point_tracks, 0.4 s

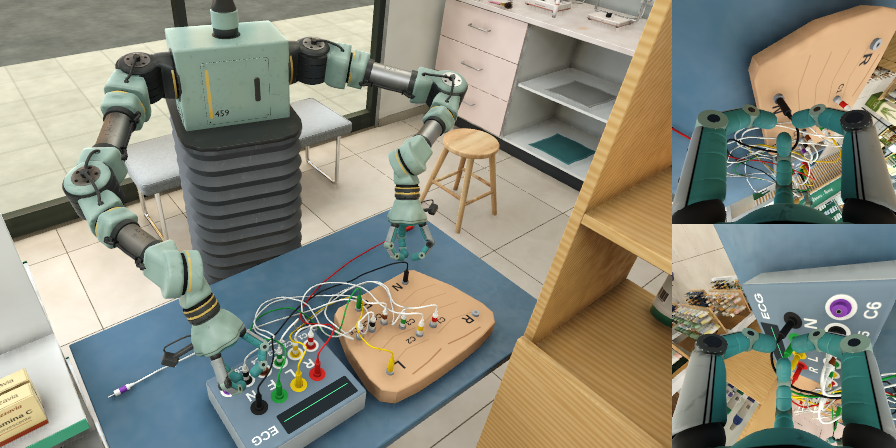R -164 289 939, 43 86 27, 12 -35 93, 22, tips 0 -18 132, 15 9 133, -18 10 133. L 172 86 1252, 2 98 17, 91 6 -41, 20, tips 0 18 133, 15 -9 132, -16 -9 132. Base. Camera 929, 4 -79 -61
0: (213.2, 328.3, 0.907)
1: (242.2, 388.8, 0.920)
2: (248.5, 374.3, 0.958)
3: (0.000, -0.018, 0.132)
4: (0.015, 0.009, 0.133)
5: (-0.018, 0.010, 0.133)
10: (406.1, 209.5, 1.231)
11: (413.7, 259.0, 1.244)
12: (397.8, 257.6, 1.260)
13: (0.000, 0.018, 0.133)
14: (0.015, -0.009, 0.132)
15: (-0.016, -0.009, 0.132)
base: (0.000, 0.000, 0.000)

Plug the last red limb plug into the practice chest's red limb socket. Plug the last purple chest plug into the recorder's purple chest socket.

0: (184.9, 311.6, 0.903)
1: (209.7, 371.7, 0.929)
2: (212.2, 358.1, 0.967)
5: (-0.015, 0.009, 0.132)
10: (405.9, 190.6, 1.250)
11: (412.1, 238.2, 1.279)
12: (397.6, 235.4, 1.300)
14: (0.015, -0.009, 0.133)
